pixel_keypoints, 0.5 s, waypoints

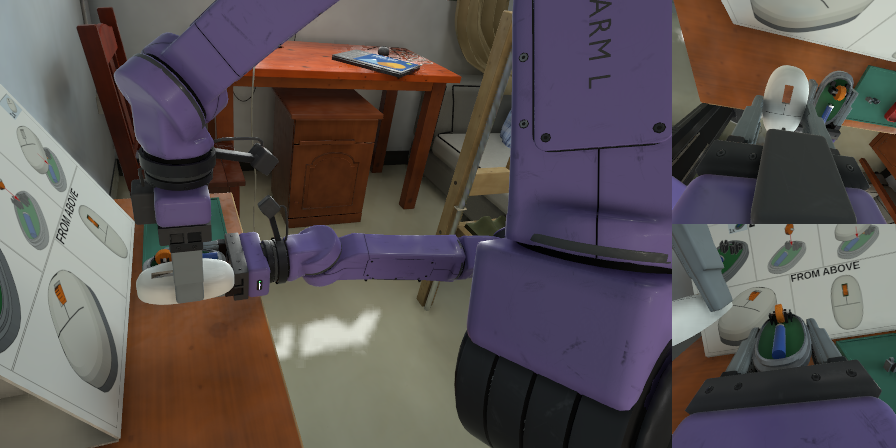R -221 66 586, -94 9 -34, -33 -55 77, 61. L -171 55 492, -13 83 54, -33 -54 77, 57. Base. Camera 1235, 12 -83 -54

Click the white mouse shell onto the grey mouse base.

R425555502340596509338547496 L341384638346491609348534637 B500500500
